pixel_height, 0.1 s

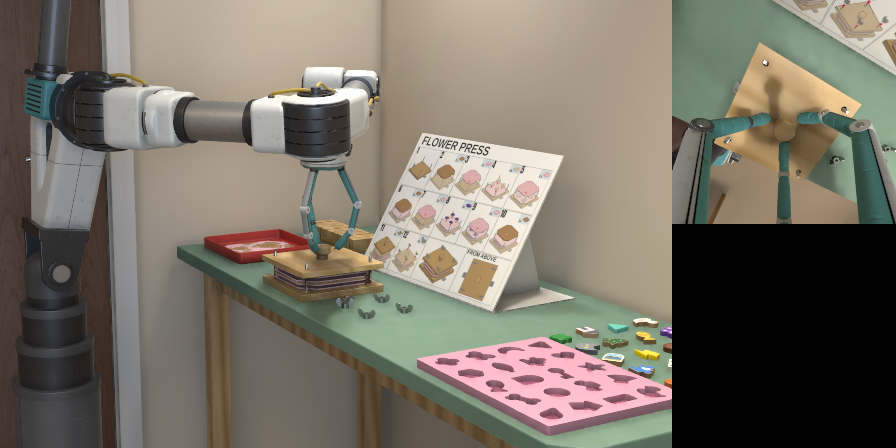R -22 435 2026, 0 100 0, 48 0 -88, 42, tips 0 -28 199, 24 14 199, -24 14 199. Base. Camera 518, 0 19 98, 100 0 0

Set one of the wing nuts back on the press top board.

R323241086500500500503t500499500i501501500m499501500 B500500500
